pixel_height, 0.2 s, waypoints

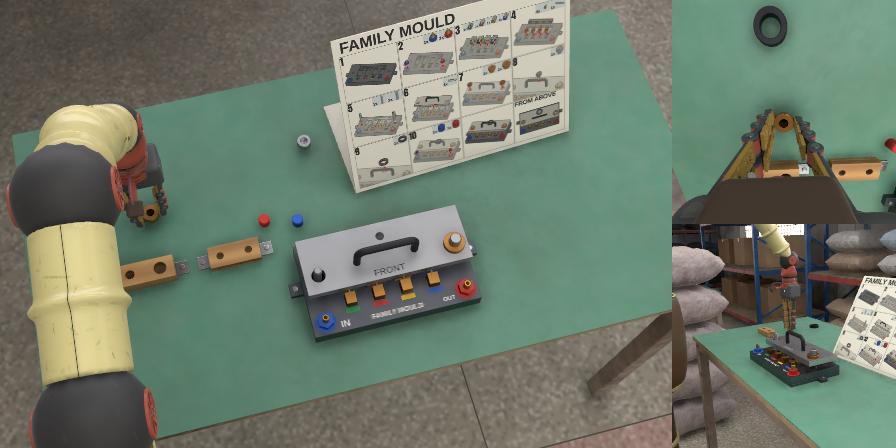R -319 1395 649, 0 100 0, 97 0 24, 29. Base. Camera 1433, 1 91 41, 100 -1 0

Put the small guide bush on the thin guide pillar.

R148206045500500500490 B500500500
